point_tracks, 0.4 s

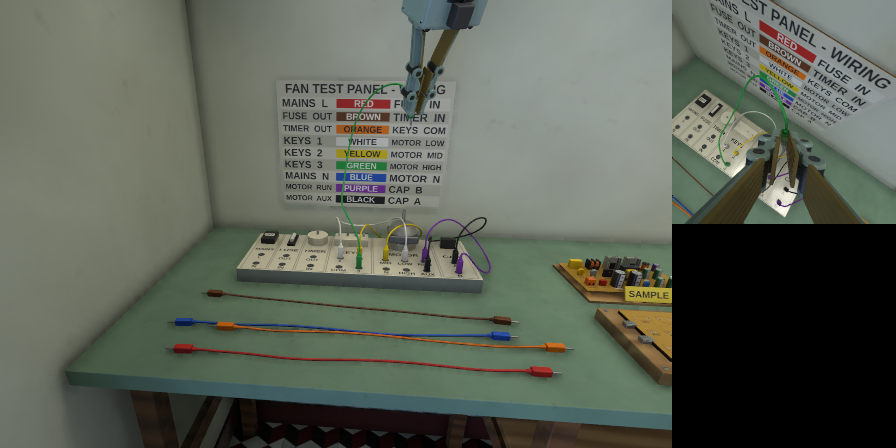R 166 -256 762, -10 65 76, 93 -22 30, 11. Base. Camera 416, 1 -93 -36
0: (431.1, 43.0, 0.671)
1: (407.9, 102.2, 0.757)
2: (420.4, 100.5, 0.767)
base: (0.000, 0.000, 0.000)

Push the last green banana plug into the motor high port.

0: (420.9, 86.2, 0.735)
1: (401.4, 132.7, 0.829)
2: (409.6, 132.5, 0.833)
